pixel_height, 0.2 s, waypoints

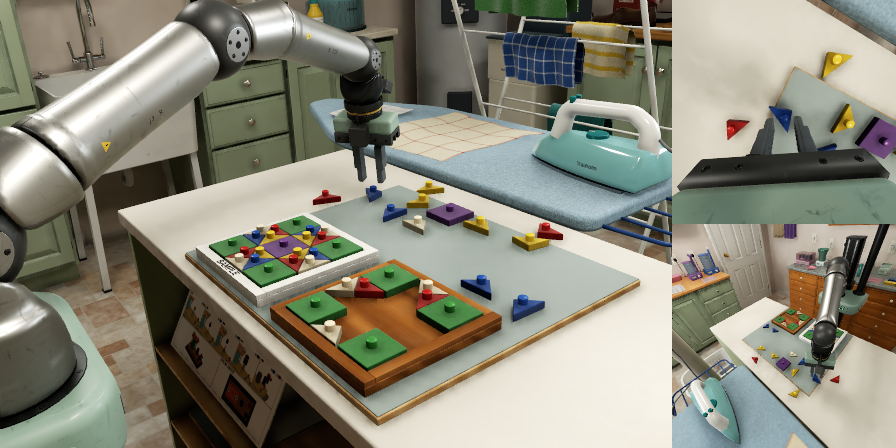R 38 413 1182, 6 99 12, 91 0 -42, 28. Base. Camera 473, -3 40 92, 100 7 0

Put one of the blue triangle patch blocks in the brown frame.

R371174058501501500500 B500500500
